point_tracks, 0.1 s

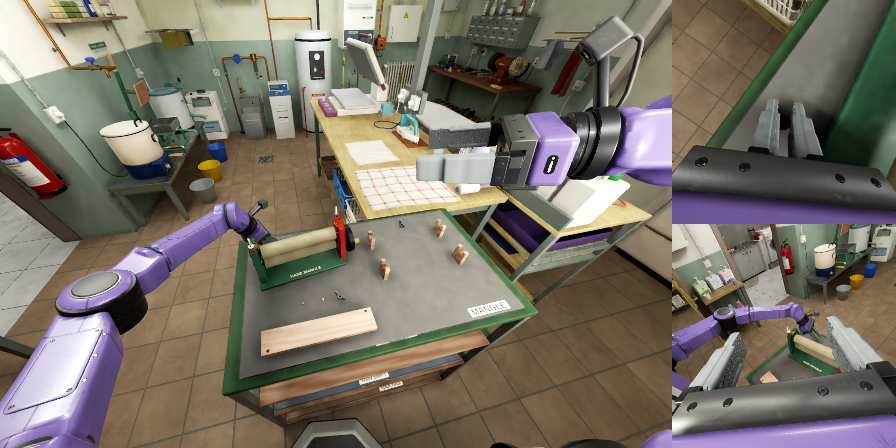R 127 -95 293, -88 -10 46, 43 -59 69, 94. L -232 57 835, 41 38 83, 63 54 -56, 16. Base. Camera 1502, 0 -72 -69
0: (555.0, 145.1, 0.237)
1: (425.9, 169.0, 0.253)
2: (437.4, 136.5, 0.332)
10: (249.3, 226.3, 0.735)
11: (275.1, 241.1, 0.824)
12: (270.5, 235.5, 0.845)
base: (0.000, 0.000, 0.000)

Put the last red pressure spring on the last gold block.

10: (247.4, 220.8, 0.715)
11: (272.7, 234.7, 0.810)
12: (269.8, 231.7, 0.821)
